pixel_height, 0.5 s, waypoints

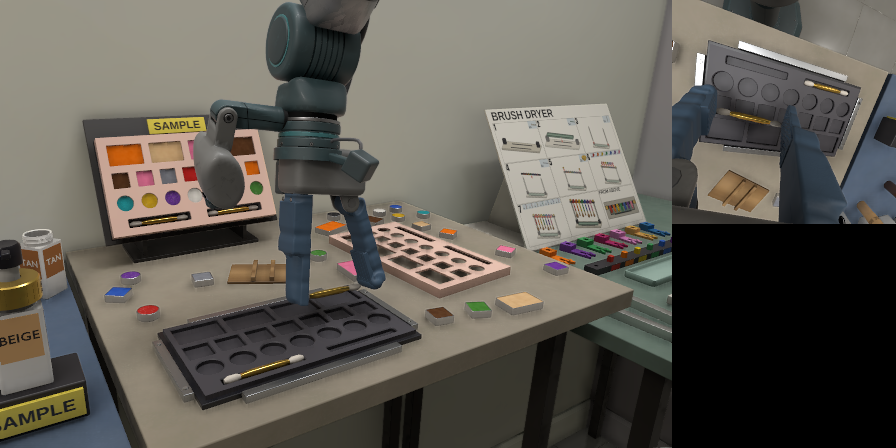R -29 240 515, -2 97 -24, -86 -14 -49, 76. Base. Camera 291, 1 31 95, 100 -2 0

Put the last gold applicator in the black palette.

R336327039499493500498
